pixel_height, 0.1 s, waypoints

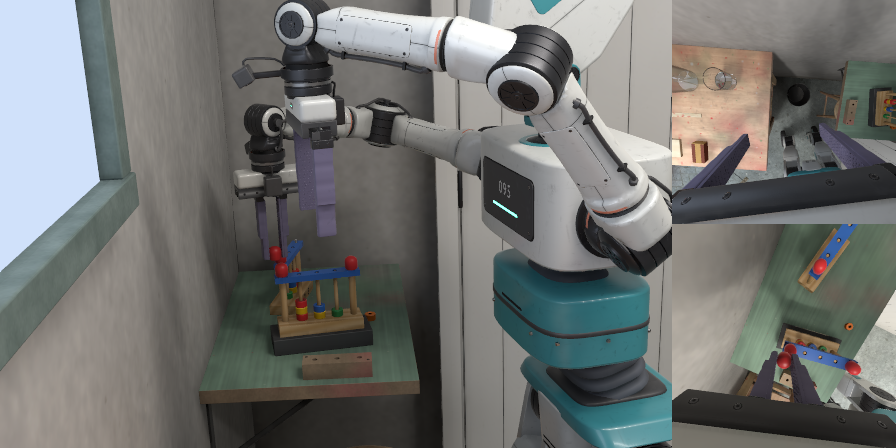R -152 542 1662, 0 100 0, 96 0 28, 24. L -46 335 1186, 0 100 0, -21 0 98, 128. Base. Camera 750, -2 28 96, 100 6 0

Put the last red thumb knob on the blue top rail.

R276246206501491499476 L316213415 B500500500
